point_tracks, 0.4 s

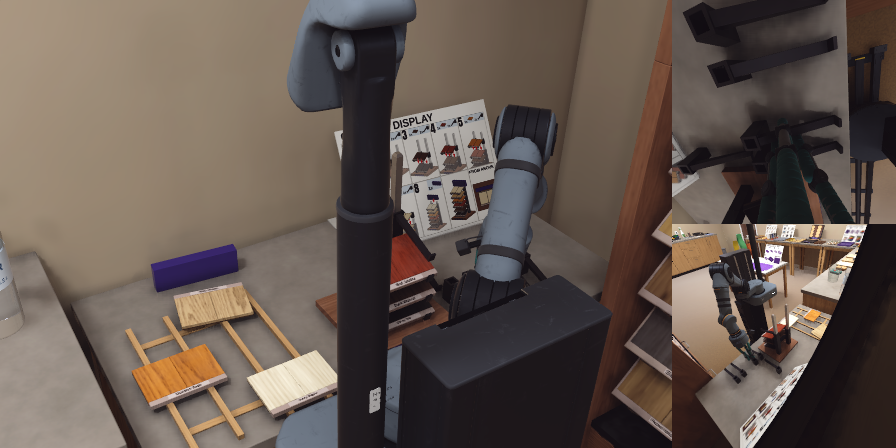R 313 148 1649, -12 71 70, 85 44 -29, 22. Base. Camera 1037, 0 -85 -53
0: (496.5, 254.0, 1.565)
1: (472.4, 287.6, 1.655)
2: (490.4, 296.8, 1.642)
base: (0.000, 0.000, 0.000)

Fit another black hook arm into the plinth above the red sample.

0: (498.7, 233.7, 1.534)
1: (475.8, 269.9, 1.623)
2: (490.6, 277.3, 1.613)
